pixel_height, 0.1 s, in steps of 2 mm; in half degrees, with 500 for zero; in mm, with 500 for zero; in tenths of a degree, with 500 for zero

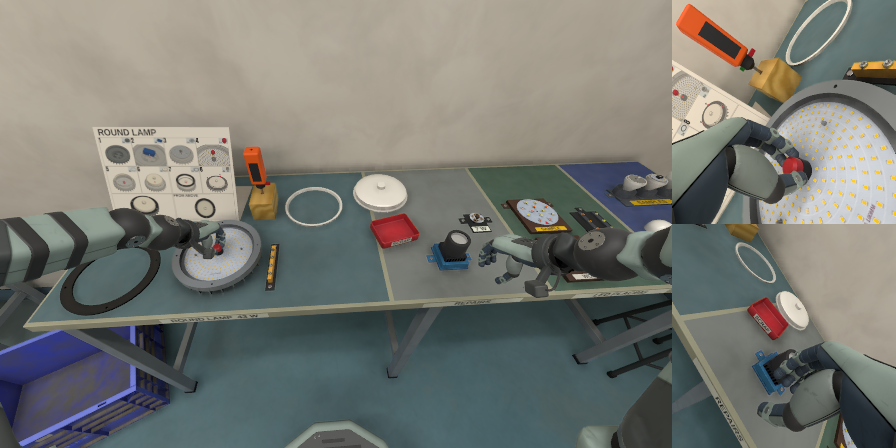R 321 453 295, -1 100 0, -30 0 95, 30, tips 12 18 105, 18 61 106, 3 60 105, -10 61 102. L -324 554 436, -4 100 4, -18 3 -98, 13, tips 13 -25 104, 21 -50 105, 5 -52 103, -8 -37 47. Base. Camera 1456, 0 73 69, 100 0 0

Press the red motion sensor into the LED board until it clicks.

R490269501500500500500t500500500i500500500m500500500r500500500 L218252440497500500487t503473489i497512495m500512495r500500500 B500500500
